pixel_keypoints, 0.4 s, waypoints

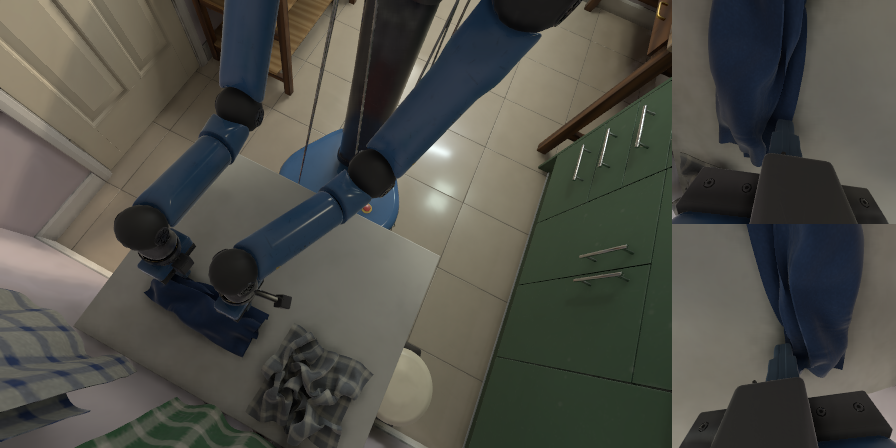R -350 107 696, -15 45 88, -43 77 -47, 0. L -206 180 685, -19 46 87, 42 -76 49, 0. Base. Camera 1521, 8 -30 -95

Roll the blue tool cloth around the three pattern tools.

R331535509349563504344574502 L404594508411610508404626502 B500500500
